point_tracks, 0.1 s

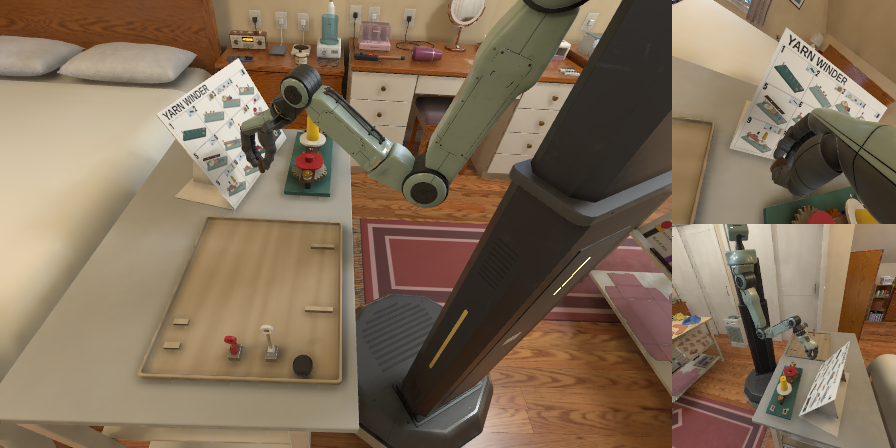R -201 -169 866, -7 71 70, -83 -43 36, 10, tips 20 41 148, 31 71 150, 8 69 149, -13 51 67. Base. Camera 630, 5 -71 -70
0: (256.2, 119.1, 0.782)
1: (265.0, 162.7, 0.861)
2: (256.8, 158.7, 0.872)
3: (0.020, 0.041, 0.148)
4: (0.031, 0.071, 0.150)
5: (0.008, 0.069, 0.149)
6: (-0.013, 0.051, 0.067)
base: (0.000, 0.000, 0.000)

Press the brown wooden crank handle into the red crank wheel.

0: (270.7, 109.9, 0.804)
1: (277.0, 152.4, 0.885)
2: (271.4, 150.0, 0.892)
3: (0.022, 0.064, 0.140)
4: (0.028, 0.057, 0.145)
5: (0.007, 0.059, 0.145)
6: (-0.013, 0.051, 0.068)
